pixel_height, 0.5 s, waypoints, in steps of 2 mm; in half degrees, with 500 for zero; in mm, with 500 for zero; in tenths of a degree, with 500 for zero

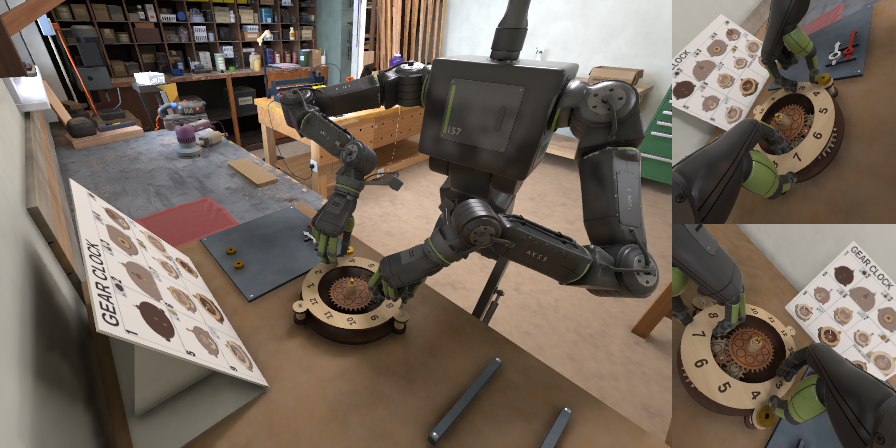R 11 449 563, 1 100 -1, -56 0 -83, 29, tips 18 25 124, 24 70 126, 7 69 125, -10 40 66, -21 39 59. L 126 467 452, -2 100 0, 100 2 -7, 26, tips 14 -27 124, 24 -67 125, 8 -70 125, -10 -43 56, -22 -42 51. Base. Camera 1362, 1 54 84, 100 -2 0

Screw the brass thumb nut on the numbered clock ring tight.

R337254454502485500522t486478500i501500500m500500500r500500500l500500500 L394297448499498500485t507484496i499506499m497512495r500500500l500500500 B500500500
